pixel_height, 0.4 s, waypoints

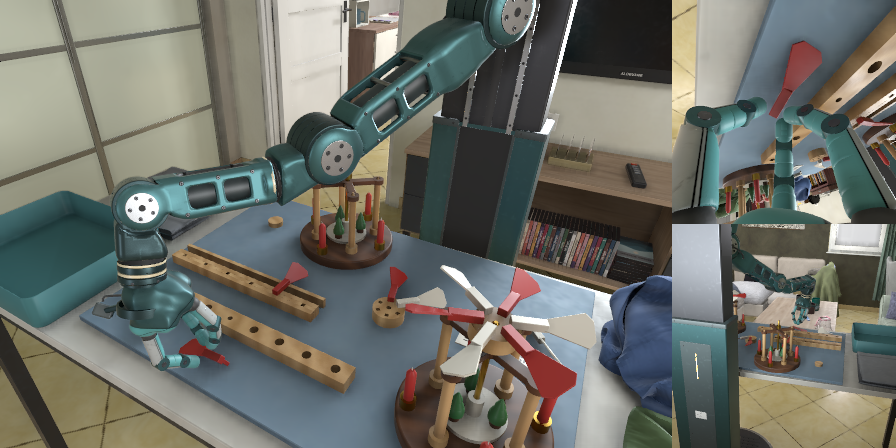R -199 504 483, 36 91 21, 49 -37 79, 14, tips 0 -29 152, 7 4 152, -7 4 152. Base. Camera 566, 0 52 86, 100 -1 0

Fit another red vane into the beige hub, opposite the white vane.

R211343050488500506498t500500500i498499499m502499499
